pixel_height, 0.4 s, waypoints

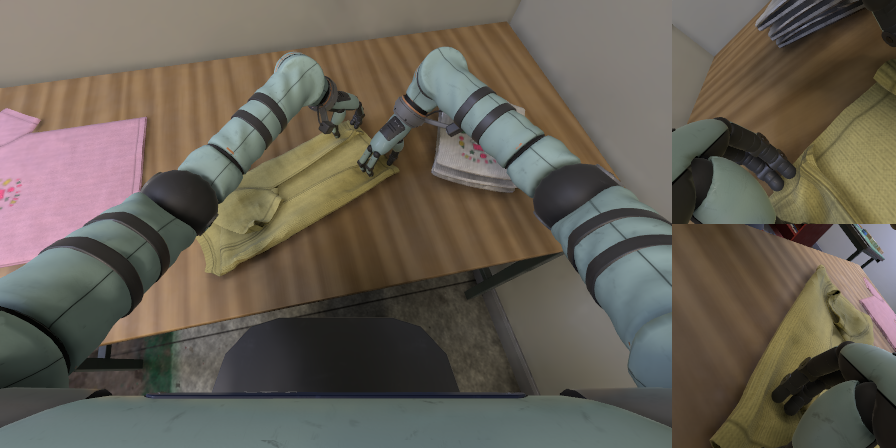R 94 536 388, -2 100 -1, -88 -2 -48, 38, tips 12 14 104, 18 64 105, 3 64 105. L 24 536 493, 1 100 1, -80 2 -60, 37, tips 12 -14 105, 18 -64 105, 4 -64 105. Base. Head 0 58. Camera 551, 0 91 42, 100 0 0

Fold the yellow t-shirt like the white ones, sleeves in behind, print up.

R378166014500501500480t501515497i500489498m500494499 L345130011500499500482t501486497i500509499m500505499 B500500499
